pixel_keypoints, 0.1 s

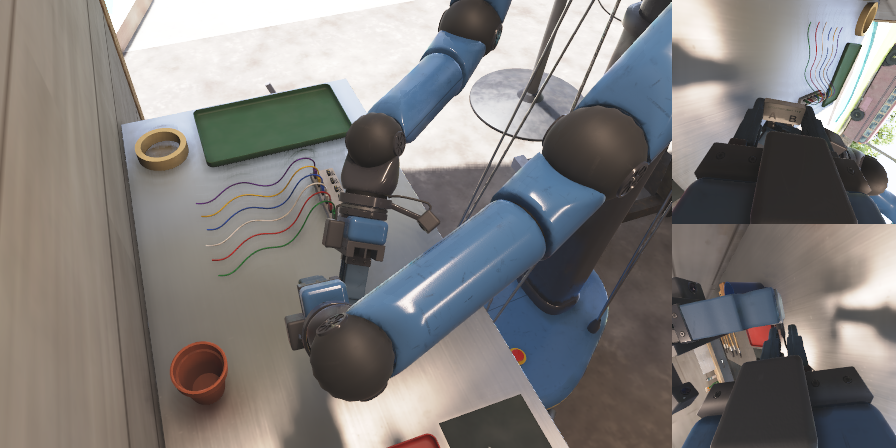R 15 112 725, -16 99 4, -17 -7 98, 13. L -27 107 708, -18 -5 98, -19 -98 -9, 54. Camera 729, 0 -65 -76

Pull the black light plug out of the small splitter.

R525492500512627509509621491 L495655500474586501483656499
